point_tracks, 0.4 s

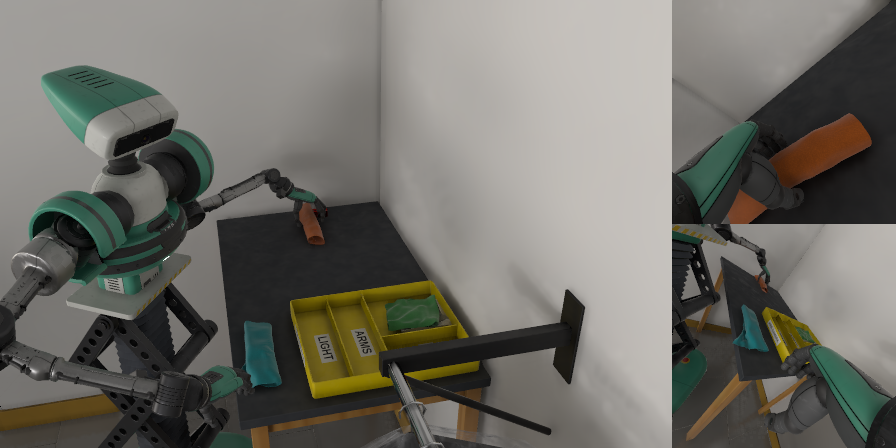R -226 367 1297, 14 74 66, 42 -64 64, 68, tips 15 5 125, 21 88 125, 4 89 126, -13 89 122, -27 89 109. L -89 -12 2245, 16 86 48, -96 24 -11, 65, tips 15 -5 125, 21 -86 126, 4 -84 125, -12 -84 121, -27 -85 109. Base. Camera 1069, -3 -88 -47
0: (208.0, 368.4, 1.218)
1: (212.0, 421.6, 1.269)
2: (235.2, 385.8, 1.325)
3: (0.015, 0.005, 0.125)
4: (0.021, 0.088, 0.125)
5: (0.004, 0.089, 0.126)
6: (-0.013, 0.089, 0.122)
7: (-0.027, 0.089, 0.109)
10: (303.5, 189.4, 2.187)
11: (298.0, 222.5, 2.241)
12: (321.3, 216.8, 2.250)
13: (0.015, -0.005, 0.125)
14: (0.021, -0.086, 0.126)
15: (0.004, -0.084, 0.125)
16: (-0.012, -0.084, 0.121)
17: (-0.027, -0.085, 0.109)
base: (0.000, 0.000, 0.000)

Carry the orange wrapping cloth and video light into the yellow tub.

0: (208.0, 368.5, 1.218)
1: (211.9, 421.6, 1.269)
2: (235.2, 385.8, 1.325)
3: (0.015, 0.005, 0.124)
6: (-0.013, 0.088, 0.122)
7: (-0.028, 0.091, 0.109)
10: (303.5, 189.4, 2.187)
11: (299.5, 222.1, 2.241)
12: (319.7, 217.2, 2.250)
13: (0.015, -0.010, 0.125)
14: (0.021, -0.079, 0.126)
15: (0.004, -0.076, 0.125)
16: (-0.013, -0.076, 0.121)
17: (-0.028, -0.078, 0.109)
